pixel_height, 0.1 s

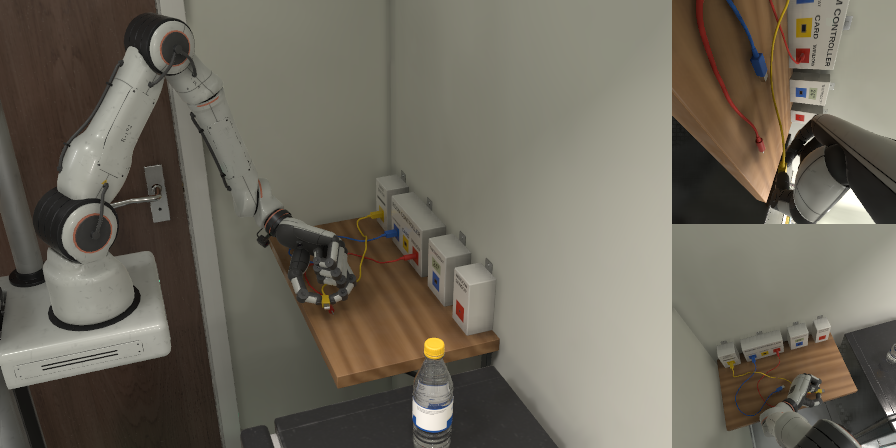R -54 886 1294, 11 57 -82, 99 0 13, 2, tips 24 49 154, 26 82 157, 9 63 89, -14 60 80, -31 60 72. Base. Camera 936, -2 47 88, 100 4 0

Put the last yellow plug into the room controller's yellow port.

R332295057500482500498t501508496i501491495m500500500r500501499l501500500 B500500500
